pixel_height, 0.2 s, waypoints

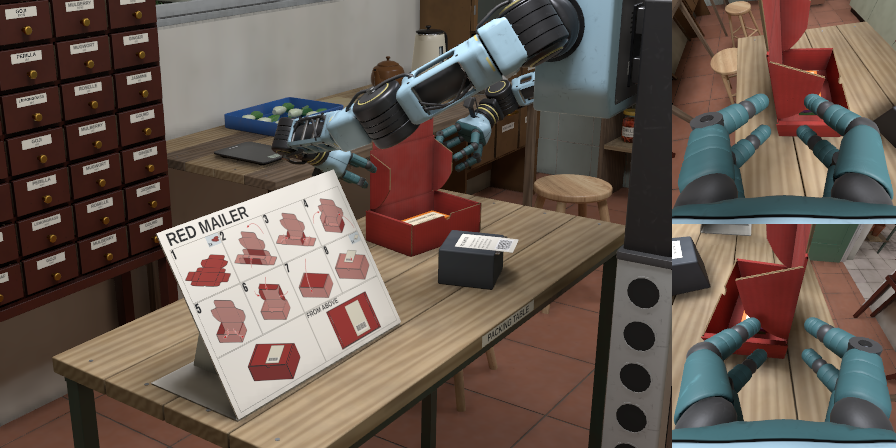R 255 594 2162, -64 52 -57, -71 -10 70, 41, tips 19 -30 131, 19 27 131, -19 27 131, -19 -27 131. L 41 572 1964, 62 51 60, 68 4 -74, 33, tips 19 27 131, 19 -22 130, -19 -22 130, -19 22 130. Base. Camera 739, 0 33 94, 100 1 0

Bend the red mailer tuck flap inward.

R448161130528473512501t500501500i500501500m500502500r500498500 L353147222494500506502t500499501i500497501m500497501r500503501 B500500500
